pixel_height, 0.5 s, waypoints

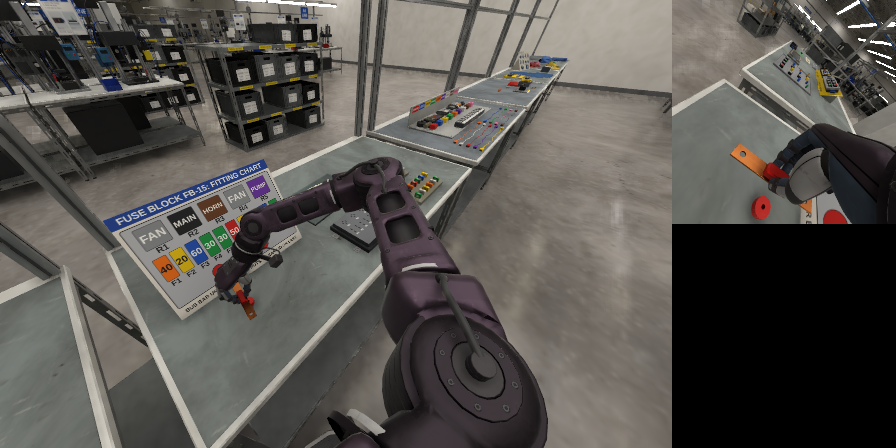R -232 491 292, 1 100 0, -80 1 -60, 9, tips 12 27 104, 19 48 106, 5 49 105, -9 36 47, -18 35 42. Base. Head -49 41. Camera 588, 0 66 75, 100 0 0

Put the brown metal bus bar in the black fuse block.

R239295098500500500491t502519493i498488495m500494497r500500500l501499501 B476437395
